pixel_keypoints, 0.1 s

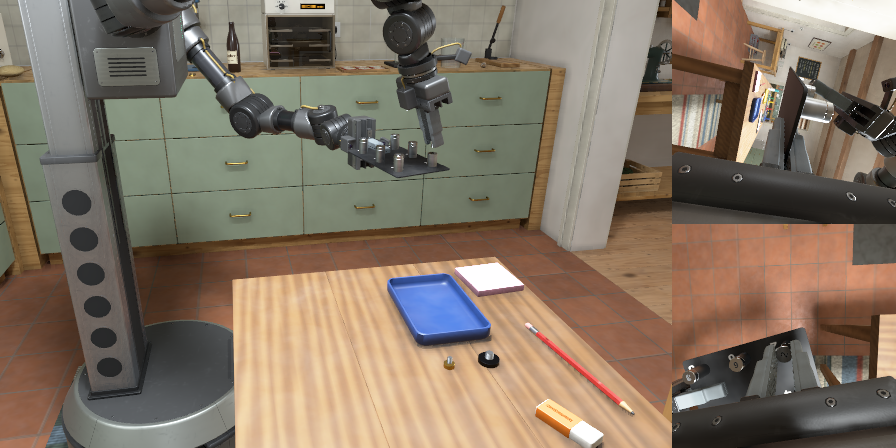R 185 -163 1004, 28 83 48, 38 36 -85, 18. L 100 -149 1109, 44 36 -82, 0 -92 -39, 3. Camera 396, 0 -92 -38

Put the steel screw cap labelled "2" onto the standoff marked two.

R582282500592370493598374508 L519374500546386500546398498
